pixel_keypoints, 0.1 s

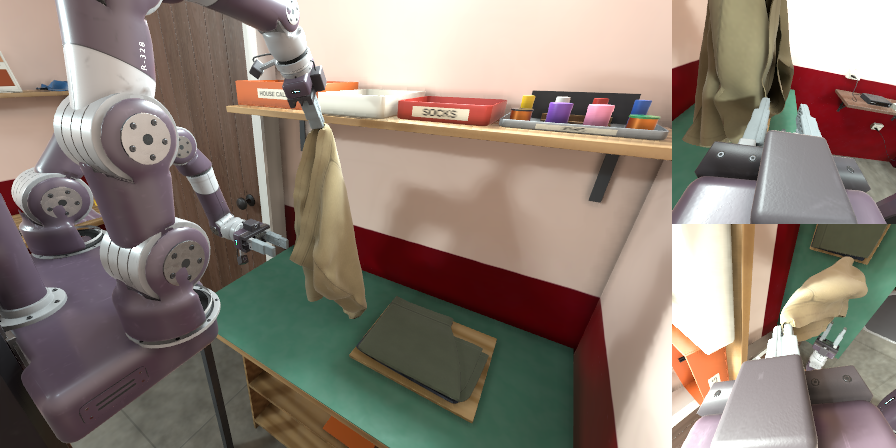R -44 -230 707, 26 55 79, -9 83 -55, 3. L -156 62 848, 83 28 -49, -56 36 -75, 40. Base. Camera 717, 1 -90 -43

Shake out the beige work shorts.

R461270499480342497479348502 L408514493432541493448527495 B500500500
